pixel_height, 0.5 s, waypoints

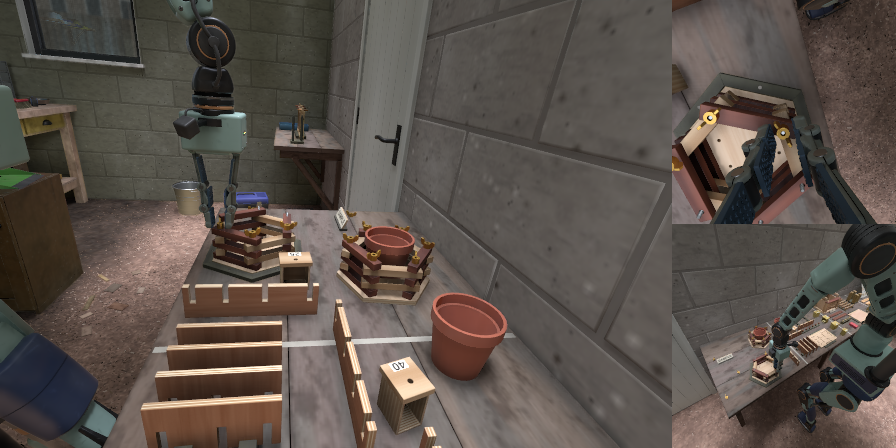R -195 236 568, 0 100 0, -100 0 -10, 21. Base. Camera 334, 3 38 92, 100 -8 0

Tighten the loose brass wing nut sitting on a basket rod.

R219215098500394500517 B500500500
